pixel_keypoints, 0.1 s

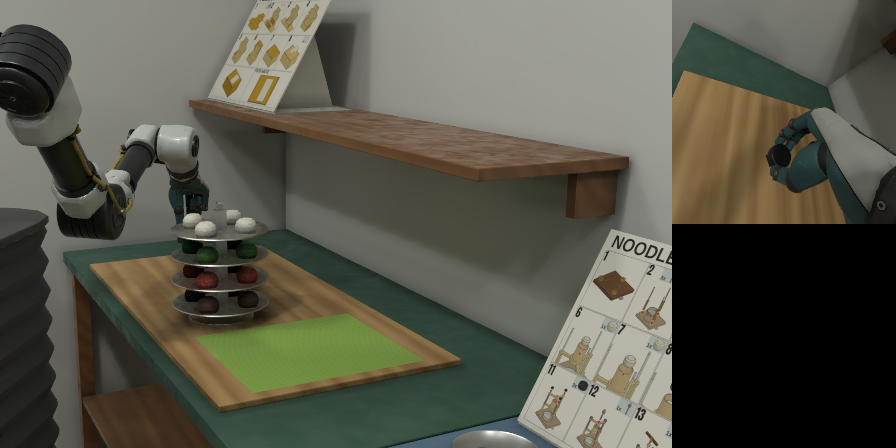R -327 10 1889, 0 98 22, -1 -22 98, 26, tips 14 25 124, 24 66 126, 5 66 125, -10 41 58, -21 40 53. Base. Camera 540, 1 -98 -22

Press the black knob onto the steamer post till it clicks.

R351409480353496483352492476t504532488i497481494m500484493r499501499l500500500 B500500500
